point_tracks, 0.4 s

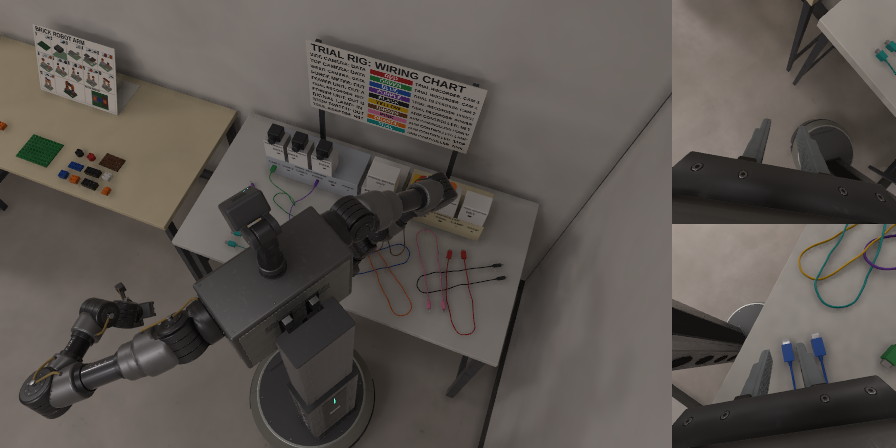R -5 181 1964, -47 54 70, -28 -84 46, 34. L -625 284 1747, -8 12 99, 97 -20 10, 36. Base. Camera 1874, -1 -48 -88
0: (349.6, 256.1, 1.880)
1: (335.6, 279.0, 1.951)
2: (331.5, 265.9, 1.976)
10: (131.7, 312.1, 1.628)
11: (151.4, 308.5, 1.749)
12: (133.9, 312.4, 1.744)
base: (0.000, 0.000, 0.000)

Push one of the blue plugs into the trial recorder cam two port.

0: (349.0, 259.5, 1.909)
1: (335.1, 281.8, 1.980)
2: (331.2, 268.9, 2.005)
10: (131.6, 312.1, 1.628)
11: (151.4, 308.6, 1.749)
12: (133.9, 312.4, 1.744)
base: (0.000, 0.000, 0.001)
